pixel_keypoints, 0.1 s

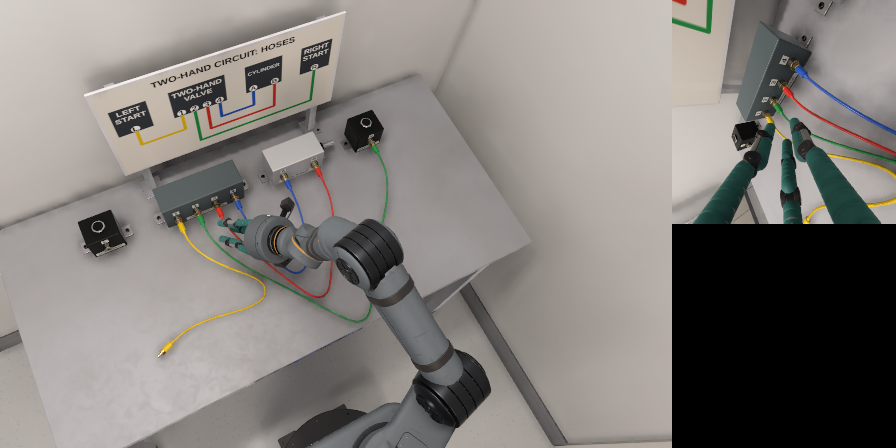R -256 16 1289, -69 -9 72, 72 -16 67, 28. Camera 1326, 11 -39 -91

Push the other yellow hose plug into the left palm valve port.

R419526495378528490394519491
